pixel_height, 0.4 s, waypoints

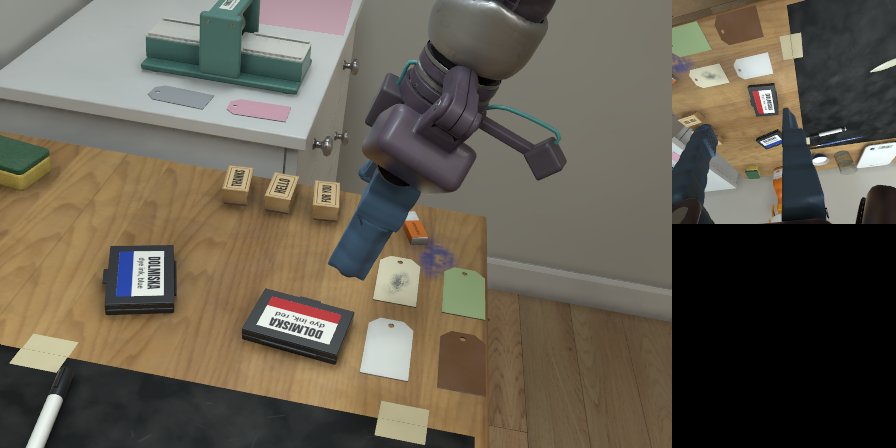R 61 417 562, -28 96 7, -19 1 -98, 112. Camera 573, 6 56 83, 99 -11 0

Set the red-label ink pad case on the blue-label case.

R354298101506504534495
